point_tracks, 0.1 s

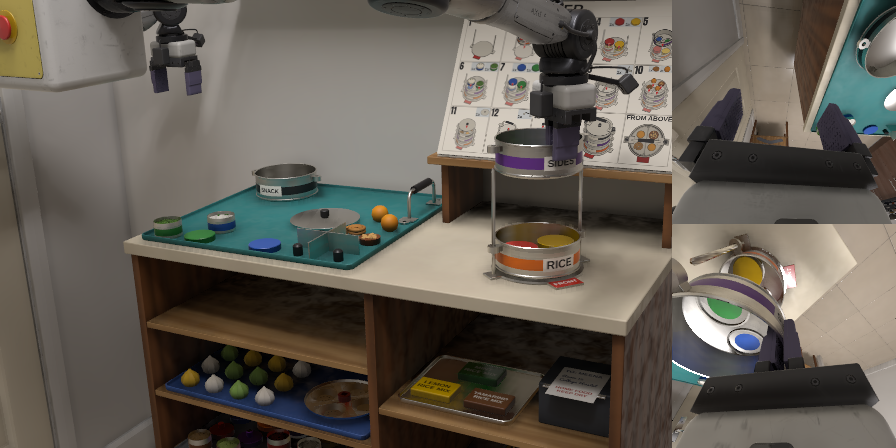R 341 -110 1380, 5 96 29, 33 26 -91, 5. L -355 -304 2044, 5 95 29, 80 13 -58, 94. Base. Camera 532, -5 -95 -29
0: (562.8, 70.0, 1.345)
1: (556.5, 148.4, 1.391)
2: (565.8, 151.5, 1.368)
10: (170.4, 32.3, 2.008)
11: (194.4, 88.1, 2.011)
12: (158.6, 85.7, 2.077)
base: (0.000, 0.000, 0.000)

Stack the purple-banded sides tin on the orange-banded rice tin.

0: (562.1, 78.8, 1.349)
1: (556.9, 156.9, 1.394)
2: (564.3, 159.5, 1.375)
10: (170.6, 32.4, 2.008)
11: (194.6, 88.1, 2.010)
12: (158.8, 85.8, 2.077)
